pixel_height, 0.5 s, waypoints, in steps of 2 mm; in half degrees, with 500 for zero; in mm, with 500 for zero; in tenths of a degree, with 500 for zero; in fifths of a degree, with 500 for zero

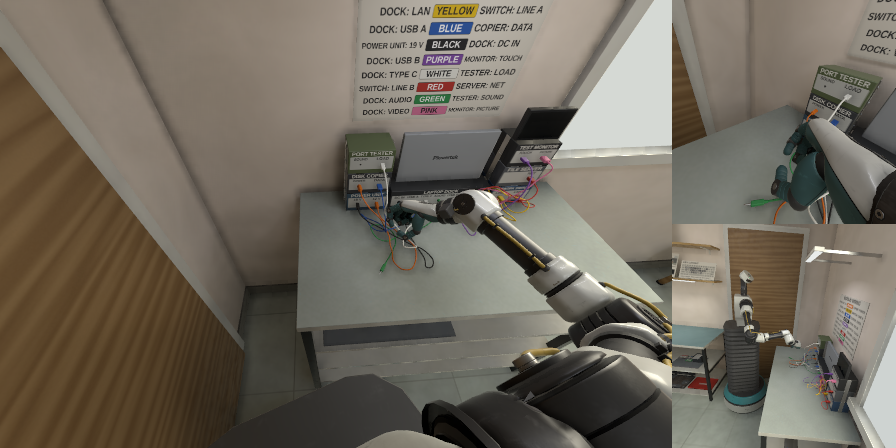R 162 556 484, -49 86 -14, -52 -17 83, 8, tips 18 30 106, 18 63 108, 6 44 74, -10 40 66, -22 39 60. Base. Head -21 47. Camera 1498, 0 74 68, 100 0 0

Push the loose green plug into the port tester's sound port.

R391255429512465483501t499500500i499500500m500500500r500500500l500500500 B500500500 E500500
